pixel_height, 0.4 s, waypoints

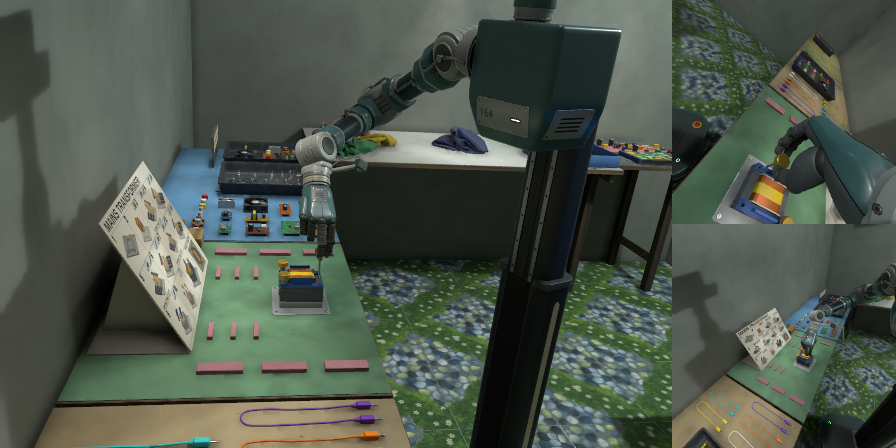R 5 499 1157, -1 100 0, 14 0 -99, 16, tips 15 30 124, 24 59 125, 6 63 125, -10 43 56, -22 41 51. Base. Camera 644, 2 35 93, 100 -7 0

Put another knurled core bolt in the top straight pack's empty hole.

R321250141500500500485t501513496i499495499m500492497r500499501l500500500 B500500500
